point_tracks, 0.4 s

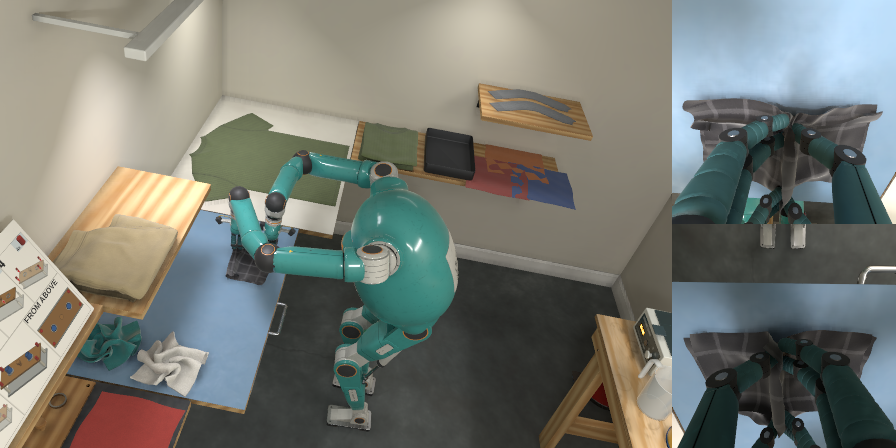R -247 102 2164, -16 76 64, -8 63 -77, 0, tips 0 -11 145, 12 2 145, -12 0 147. L -362 82 2164, -11 76 64, 10 -64 76, 0, tips 0 14 145, 12 -2 145, -12 0 147. Base. Camera 2351, 13 -75 -64
0: (271.7, 226.2, 2.088)
1: (269.2, 248.6, 2.172)
2: (268.3, 252.2, 2.156)
3: (0.000, -0.011, 0.145)
4: (0.012, 0.002, 0.145)
5: (-0.012, 0.000, 0.147)
10: (237.9, 220.5, 2.086)
11: (238.3, 243.2, 2.171)
12: (237.1, 246.8, 2.156)
13: (0.000, 0.014, 0.145)
14: (0.012, -0.002, 0.145)
15: (-0.012, 0.000, 0.147)
base: (0.000, 0.000, 0.000)

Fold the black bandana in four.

0: (275.9, 214.0, 2.076)
1: (272.9, 236.9, 2.160)
2: (273.0, 240.6, 2.145)
3: (0.000, 0.001, 0.139)
4: (0.012, -0.005, 0.141)
5: (-0.012, -0.011, 0.141)
10: (242.5, 212.0, 2.058)
11: (242.2, 235.2, 2.143)
12: (242.0, 239.0, 2.127)
13: (0.000, 0.001, 0.139)
14: (0.012, 0.007, 0.141)
15: (-0.012, 0.012, 0.141)
